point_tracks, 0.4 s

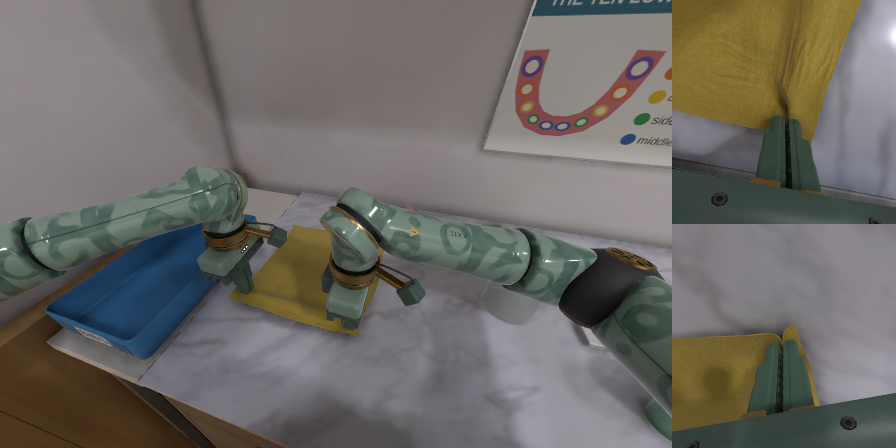R 26 167 430, 0 80 60, -31 57 -76, 2. L -178 123 488, 0 80 60, -30 57 -76, 2. Base. Head 2 36. Camera 417, 0 -81 -59
0: (352.7, 272.2, 0.358)
1: (351.4, 313.7, 0.438)
2: (348.0, 324.6, 0.422)
10: (229.2, 239.0, 0.416)
11: (241.7, 289.3, 0.480)
12: (248.0, 281.0, 0.496)
base: (0.000, 0.000, 0.000)
head: (0.036, 0.629)

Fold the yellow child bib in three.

0: (352.7, 305.8, 0.313)
1: (351.5, 345.1, 0.394)
2: (347.5, 359.8, 0.376)
10: (213.9, 262.7, 0.371)
11: (229.5, 315.5, 0.433)
12: (237.4, 304.7, 0.451)
